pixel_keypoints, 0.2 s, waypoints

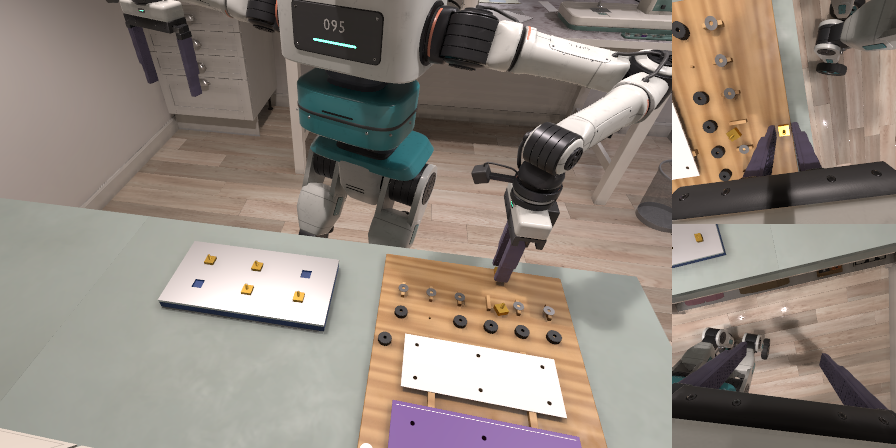R -364 -315 879, 0 74 67, -86 -34 38, 128. L 311 83 740, 0 74 67, 21 -66 72, 28. Base. Camera 587, 0 -74 -67

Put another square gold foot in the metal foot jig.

R321202500 L683493500663558487663570514 B500500500
